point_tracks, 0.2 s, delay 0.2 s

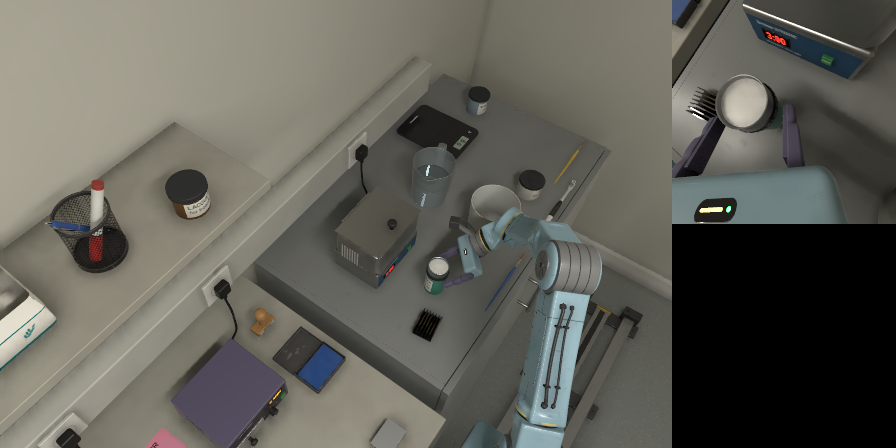R 277 86 1487, -78 40 47, -4 -80 60, 72. Camera 2176, 0 -60 -80
0: (485.2, 238.5, 1.430)
1: (445.6, 271.9, 1.460)
2: (440.1, 242.0, 1.515)

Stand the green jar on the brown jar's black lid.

0: (491.5, 248.7, 1.468)
1: (447.8, 274.8, 1.473)
2: (442.3, 244.9, 1.528)
